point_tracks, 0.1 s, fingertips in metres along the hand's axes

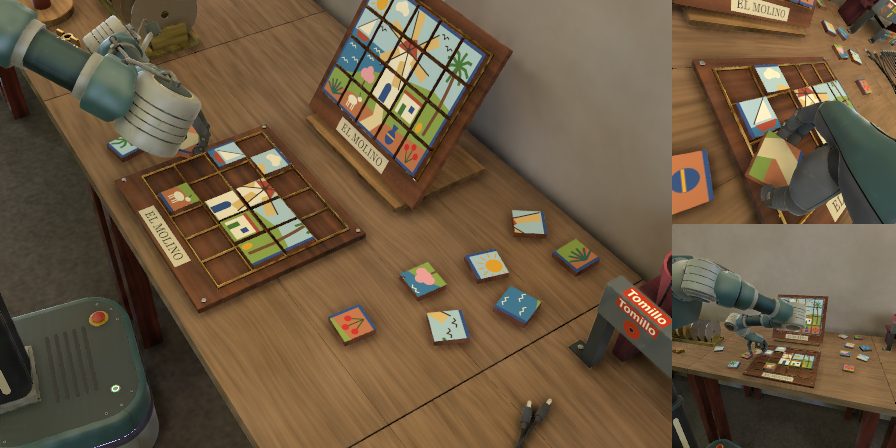R -286 -157 1509, -1 70 72, 93 27 -25, 53, tips 15 12 124, 24 80 125, 7 80 125, -10 41 57, -22 41 52. Base. Camera 1848, 1 -71 -71
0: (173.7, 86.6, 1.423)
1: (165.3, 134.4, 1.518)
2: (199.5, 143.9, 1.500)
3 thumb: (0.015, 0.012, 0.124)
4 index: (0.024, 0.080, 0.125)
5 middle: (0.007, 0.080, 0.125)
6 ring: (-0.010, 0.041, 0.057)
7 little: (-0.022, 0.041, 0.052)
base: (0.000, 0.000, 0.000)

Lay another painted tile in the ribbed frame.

0: (178.3, 109.5, 1.377)
1: (173.5, 154.8, 1.476)
2: (197.0, 168.1, 1.454)
3 thumb: (0.016, 0.026, 0.123)
4 index: (0.023, 0.073, 0.125)
5 middle: (0.006, 0.073, 0.123)
6 ring: (-0.010, 0.043, 0.056)
7 little: (-0.021, 0.042, 0.051)
